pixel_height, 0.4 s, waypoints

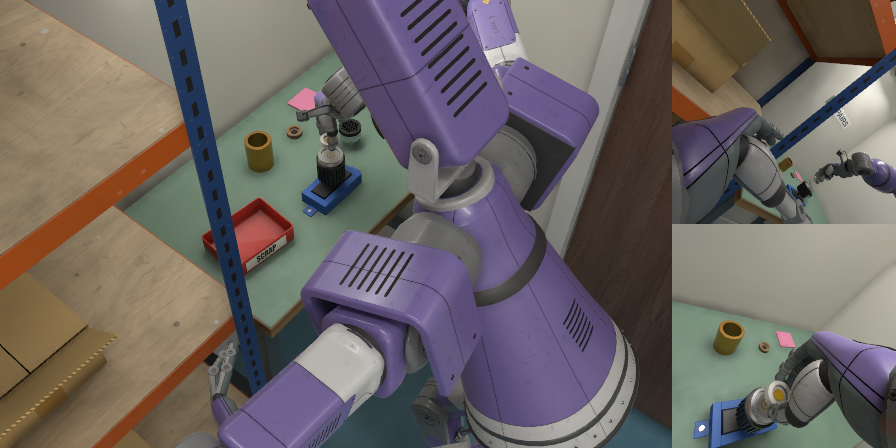R -42 1010 1060, 0 100 0, -24 0 97, 29, tips 16 24 125, 24 67 126, 6 68 126, -10 43 56. L -125 939 517, 47 3 88, 88 8 -47, 96, tips 15 12 123, 21 -106 124, 4 -106 125, -13 -107 122. Base. Camera 1170, -2 77 64, 100 3 0

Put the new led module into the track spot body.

R329144135500500500485t501513497i499492498m500494498r500499501 B500500500
